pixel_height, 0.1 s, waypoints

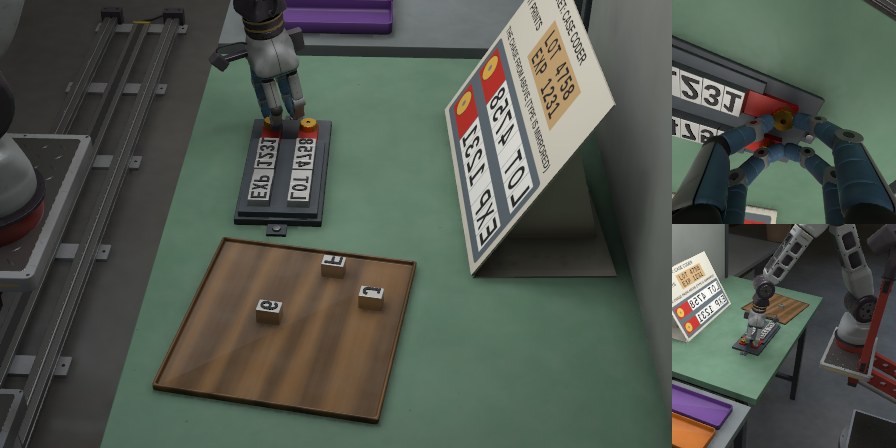R -88 884 1450, 13 99 5, -35 0 94, 18, tips 18 -17 146, 18 17 146, -18 6 142, -18 -6 142. Camera 927, 0 60 80, 100 1 0

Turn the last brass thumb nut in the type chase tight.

R282115043500549500486t500516494i500477490m500489494r500511494
